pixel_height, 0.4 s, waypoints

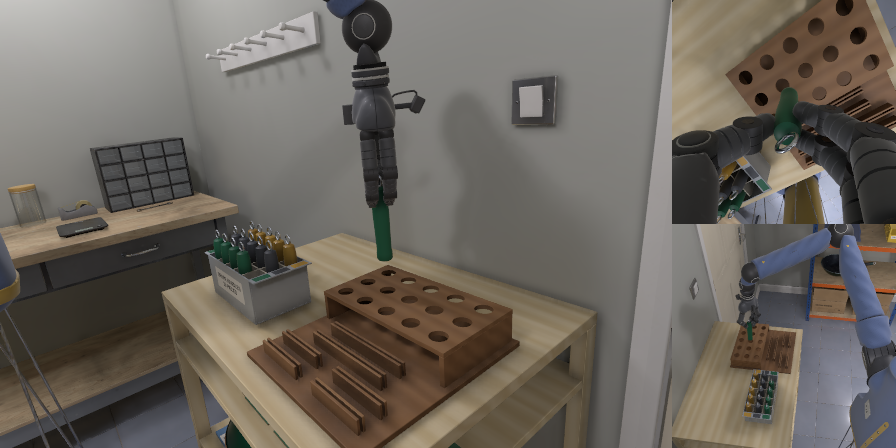R 61 160 718, 1 100 8, -1 8 -100, 14, tips 0 -18 176, 15 18 178, -15 19 178. Base. Camera 432, -3 28 96, 100 10 0

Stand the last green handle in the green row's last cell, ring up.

R303197264499499501486t500515494i500489496m500487496 B500500500
